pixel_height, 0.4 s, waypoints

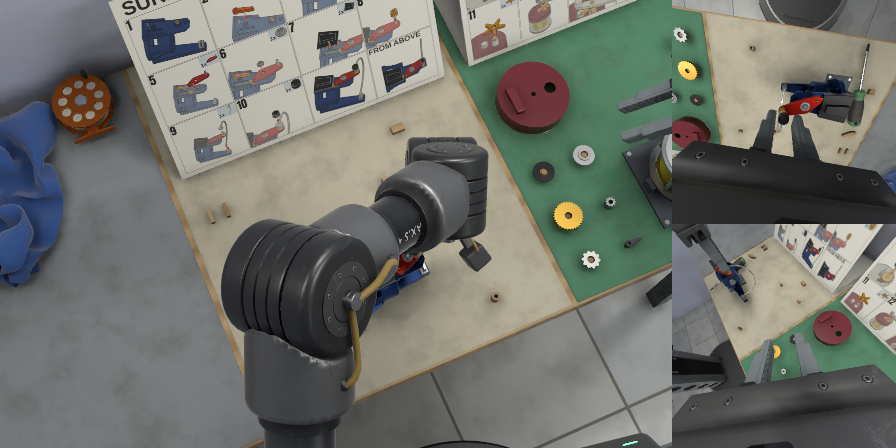R 359 1159 515, -71 71 -2, -2 1 100, 30. L 103 1202 384, 0 100 0, -95 0 -30, 23. Base. Camera 1372, -1 95 31, 100 1 0

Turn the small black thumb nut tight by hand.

R630120213 L426228181500500500500 B500500500
